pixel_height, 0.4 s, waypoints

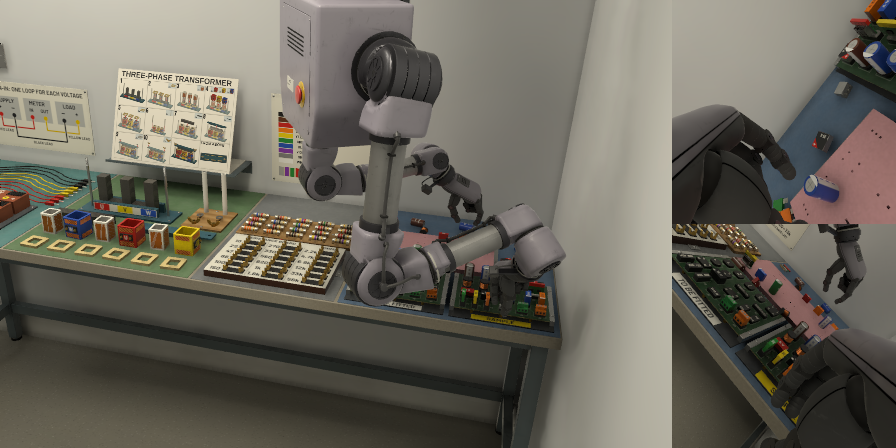R 379 735 1191, 1 100 7, -8 -6 100, 26, tips 14 26 124, 22 67 125, 5 67 125, -11 40 66, -27 37 59. L 391 743 1650, 18 95 25, -95 10 30, 21, tips 15 -21 124, 23 -71 126, 5 -43 74, -11 -40 66, -27 -38 60. Base. Camera 844, 1 42 91, 100 -3 0

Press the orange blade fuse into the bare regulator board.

R500304110500501501501t500500500i500500500m500501500r500500500l500500500 L483224058525498482499t500500500i500501500m500500500r500500499l500500500 B500500500
